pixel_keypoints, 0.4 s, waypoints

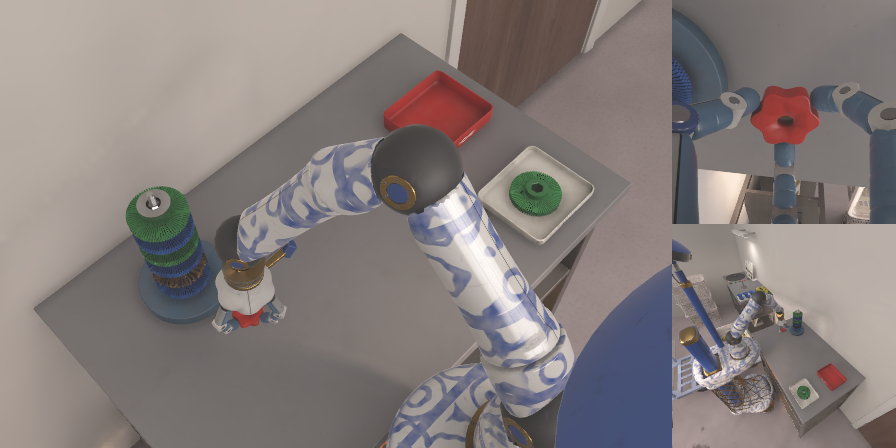R -147 145 1245, -7 48 88, 24 86 -45, 44, tips 0 -29 146, 27 15 146, -25 15 146. Base. Camera 1232, -3 -54 -84

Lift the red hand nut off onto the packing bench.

R418621547417642540423680547t500518493i477488490m521488490 B500500500
